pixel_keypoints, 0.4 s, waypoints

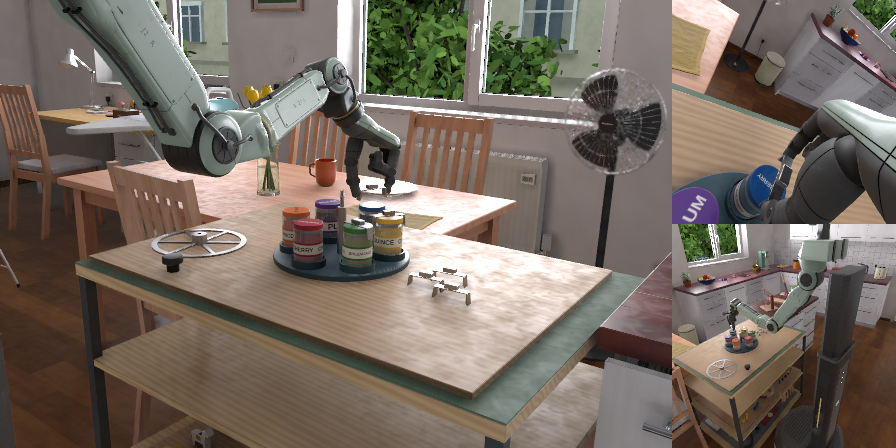R 75 -78 1412, -1 96 27, 87 -12 47, 36, tips 19 19 149, 19 95 150, 8 54 76, -13 52 68. Base. Camera 457, 1 -96 -27

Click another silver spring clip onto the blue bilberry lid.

R536373503526459506542456501t503539489i506462490m500500500r500500500 B500500500
